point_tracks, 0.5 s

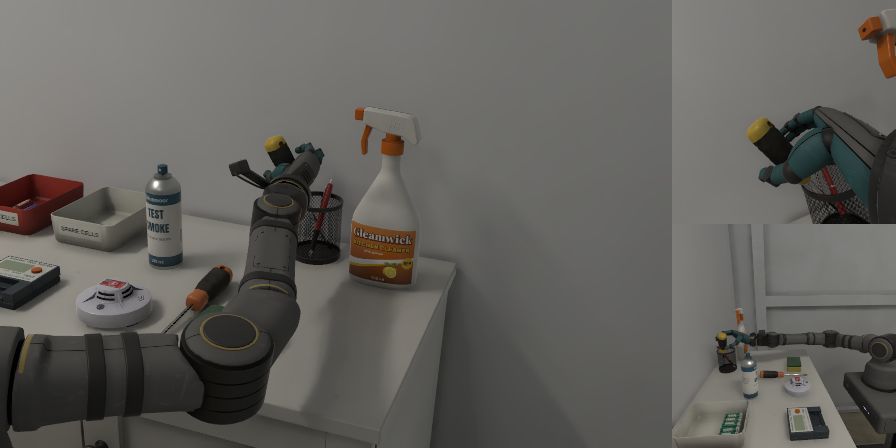R -81 -97 1210, -41 -14 90, 79 -55 27, 52, tips 13 7 105, 18 71 105, 4 71 105. Camera 517, 5 -93 -37
0: (313.4, 168.2, 1.102)
1: (266.4, 174.5, 1.200)
2: (302.6, 150.9, 1.220)
3: (0.013, 0.007, 0.105)
4: (0.018, 0.071, 0.105)
5: (0.004, 0.071, 0.105)

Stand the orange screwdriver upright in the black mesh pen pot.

0: (326.0, 153.6, 1.060)
1: (273.7, 172.1, 1.153)
2: (304.9, 142.9, 1.177)
3: (0.013, 0.008, 0.105)
4: (0.018, 0.072, 0.105)
5: (0.004, 0.070, 0.105)
